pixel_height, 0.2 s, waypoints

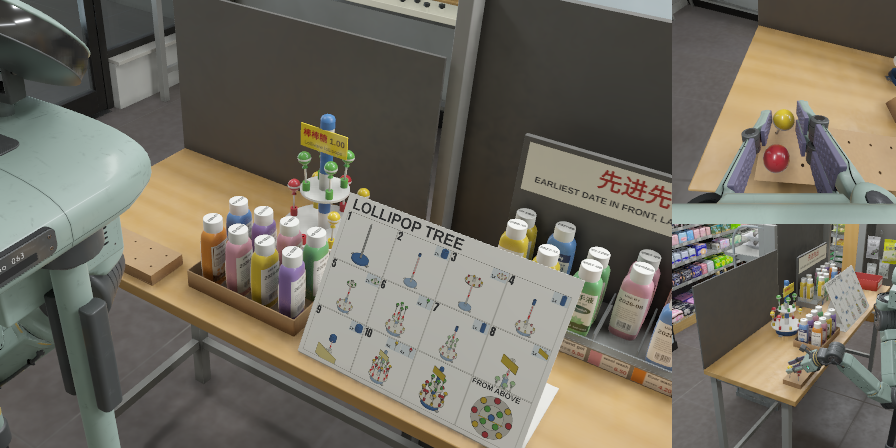R -494 864 1355, 48 57 66, 86 -18 -47, 31. Base. Camera 946, 2 55 83, 100 -4 0

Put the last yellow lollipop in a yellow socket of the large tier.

R085201082500500500487 B500500500
